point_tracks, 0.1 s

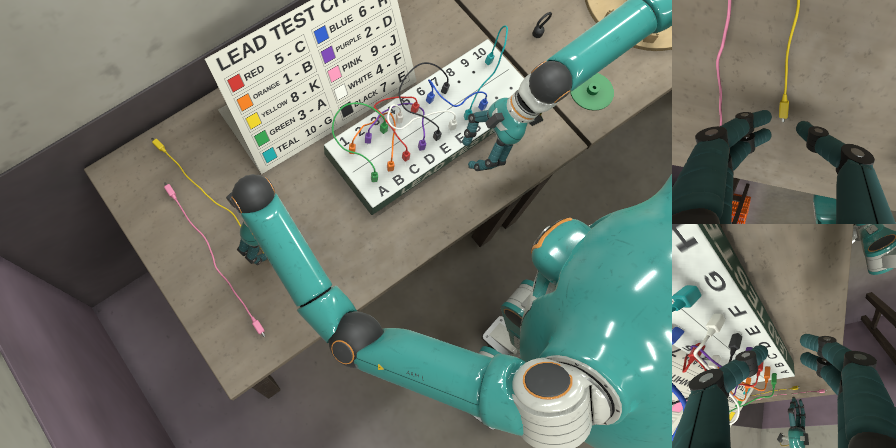R 280 -148 1348, -41 43 81, 33 89 -30, 35, tips 0 -27 145, 12 26 147, -12 26 147. L -140 43 1340, 0 39 92, 70 -66 28, 27, tips 0 22 145, 12 -22 147, -12 -22 147. Base. Camera 1351, 0 -32 -95
0: (509.0, 117.4, 1.251)
1: (467.1, 138.6, 1.357)
2: (477.8, 161.9, 1.340)
3: (0.000, -0.027, 0.145)
4: (0.012, 0.026, 0.147)
5: (-0.012, 0.026, 0.147)
10: (259.6, 220.9, 1.229)
11: (274.4, 236.4, 1.346)
12: (257.5, 251.8, 1.333)
13: (0.000, 0.022, 0.145)
14: (0.012, -0.022, 0.147)
15: (-0.012, -0.022, 0.147)
base: (0.000, 0.000, 0.000)

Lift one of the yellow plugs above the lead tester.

0: (508.6, 117.5, 1.252)
1: (466.8, 138.7, 1.357)
2: (477.4, 161.9, 1.340)
4: (0.012, 0.025, 0.147)
10: (259.7, 223.0, 1.239)
11: (274.2, 238.5, 1.356)
12: (257.8, 253.4, 1.344)
14: (0.012, -0.020, 0.146)
15: (-0.012, -0.020, 0.146)
